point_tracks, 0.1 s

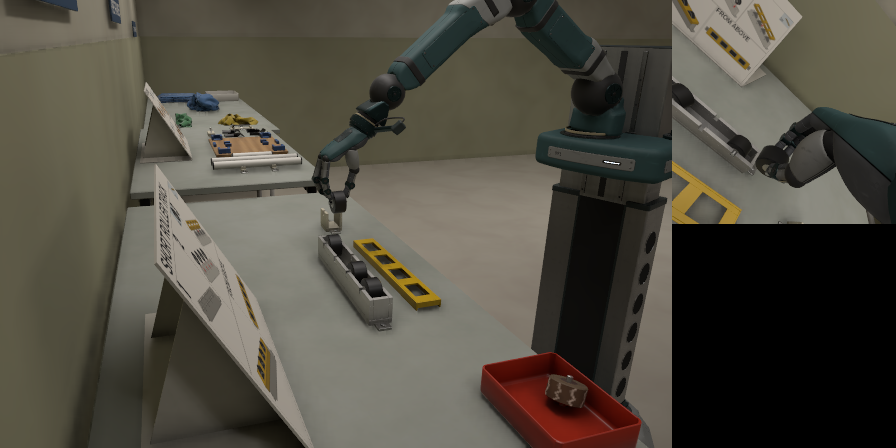R 4 -68 1179, -1 95 31, -95 9 -30, 21, tips 15 29 124, 21 64 126, 4 65 125. Camera 1321, 1 -95 -33
0: (337.2, 135.4, 1.143)
1: (345.6, 190.7, 1.185)
2: (327.7, 192.1, 1.173)
3: (0.015, 0.029, 0.124)
4: (0.021, 0.064, 0.126)
5: (0.004, 0.065, 0.125)

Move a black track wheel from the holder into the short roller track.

0: (339.4, 140.0, 1.097)
1: (345.6, 198.4, 1.131)
2: (333.5, 199.3, 1.123)
3: (0.017, 0.047, 0.118)
4: (0.020, 0.050, 0.121)
5: (0.004, 0.059, 0.123)
